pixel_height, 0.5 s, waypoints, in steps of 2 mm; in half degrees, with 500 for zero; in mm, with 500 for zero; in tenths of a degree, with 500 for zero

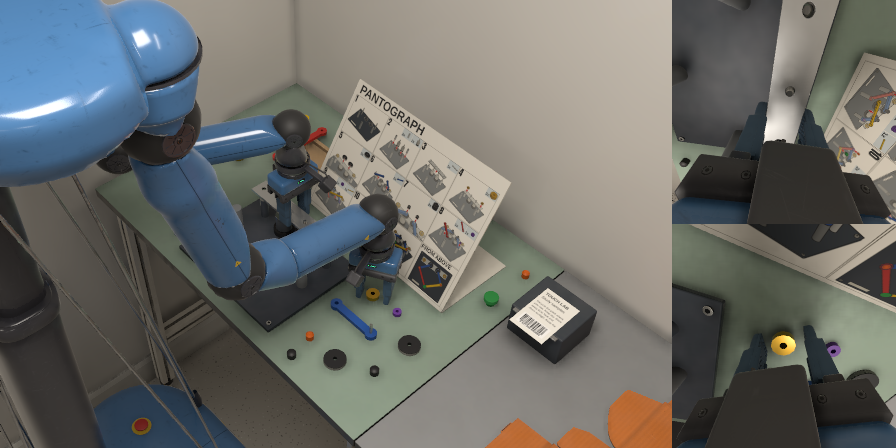R 82 1350 1128, 0 100 0, 95 0 -31, 46. L -80 1276 1278, 0 100 0, 74 0 67, 39. Base. Camera 2146, 0 72 70, 100 0 0

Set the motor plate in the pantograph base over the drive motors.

R373292398499501500500 L294218427500501500461 B500500500
